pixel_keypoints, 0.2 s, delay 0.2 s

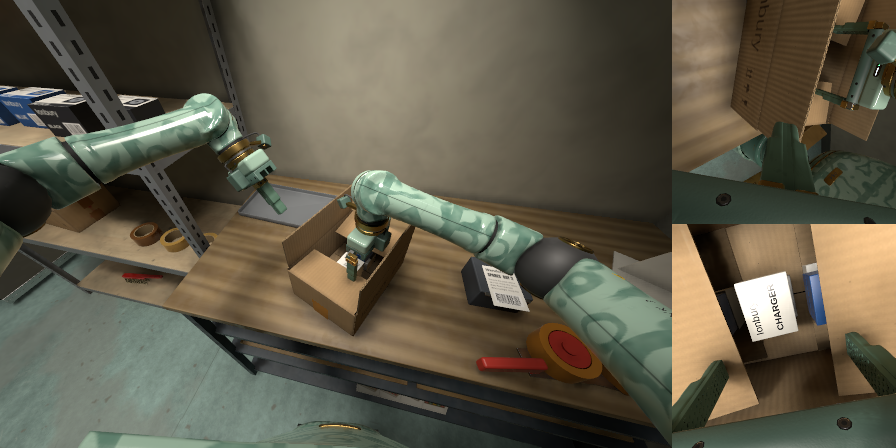R 73 88 560, 1 70 71, 60 -57 56, 110. L -126 -36 504, 53 76 38, 64 -7 -76, 0. Base. Head 3 45. Camera 580, 0 -71 -71

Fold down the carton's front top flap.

R533502505514578504541528503 L440441597472503561467505560 B500500500
